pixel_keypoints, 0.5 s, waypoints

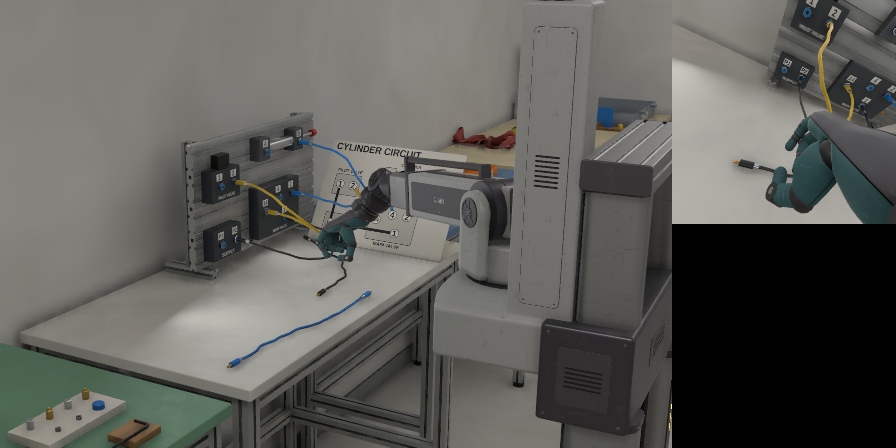R -6 90 2412, -14 99 6, -79 -15 60, 11, tips 17 27 104, 17 69 105, 6 36 87, -9 32 78, -18 32 70. Base. Camera 809, 0 -96 -27

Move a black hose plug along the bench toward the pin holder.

R500513497499588497490585494i500500500m500500500r500500499l500500501
